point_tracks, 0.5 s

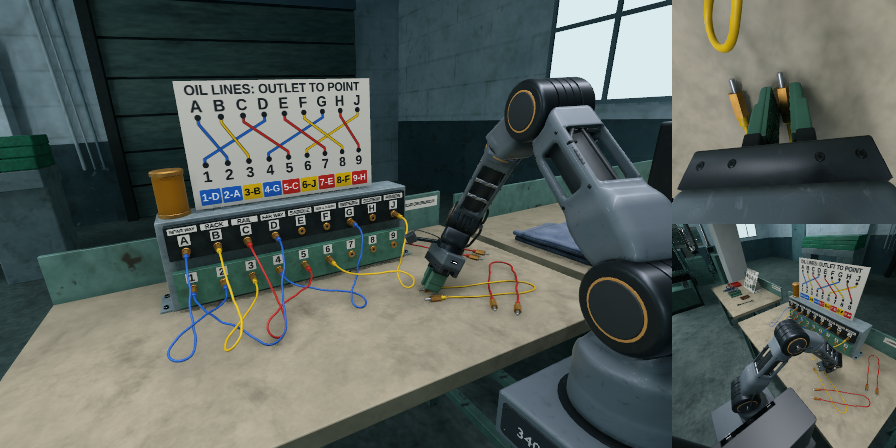R 246 156 885, -37 90 23, -10 -28 95, 15. Base. Camera 452, -5 -95 -30
0: (451.0, 242.3, 0.858)
1: (432.5, 286.4, 0.869)
2: (427.6, 280.4, 0.902)
base: (0.000, 0.000, 0.000)

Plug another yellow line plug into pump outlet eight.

0: (450.2, 219.2, 0.837)
1: (428.7, 262.3, 0.862)
2: (427.0, 259.2, 0.882)
